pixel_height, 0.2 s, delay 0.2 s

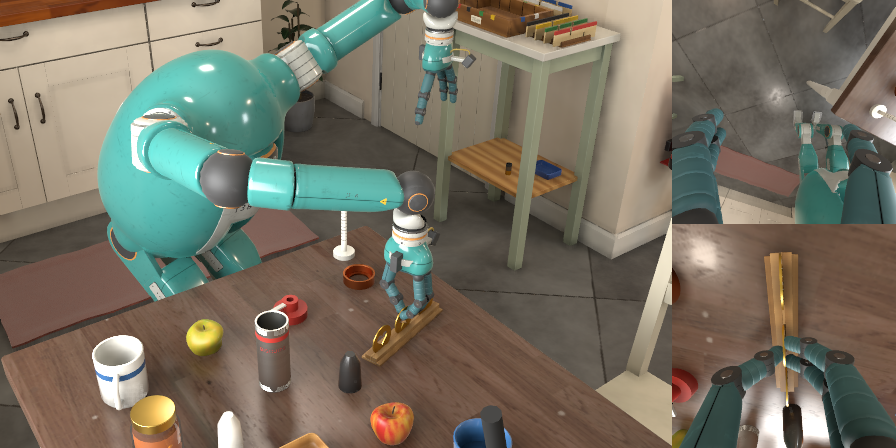R 120 864 1149, -2 100 0, 78 1 -62, 0, tips 0 -7 145, 12 7 146, -12 7 146. L 215 683 1643, 0 100 0, -53 0 -85, 126, tips 0 75 145, 12 -74 147, -12 -74 147. Base. Camera 922, 0 51 86, 100 0 0

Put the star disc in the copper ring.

R401288090509507503500t500516492i500488494m500489494 L434105240 B500500500
